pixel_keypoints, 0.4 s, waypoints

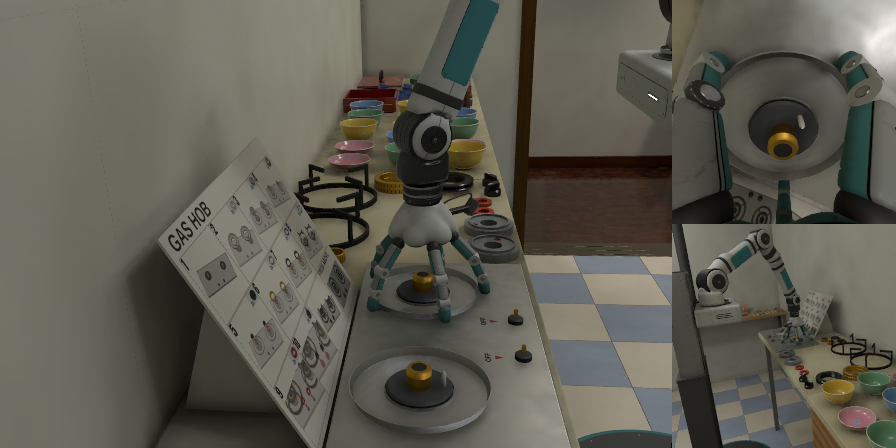R 139 103 1124, 5 93 35, -40 34 -85, 158, tips 0 -96 143, 91 -30 143, 57 77 144, -56 77 143, -91 -30 143. Base. Camera 521, -4 -93 -35

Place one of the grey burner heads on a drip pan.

R587473499t500498498i504499497m500501499r497504498l496499496 B500500500
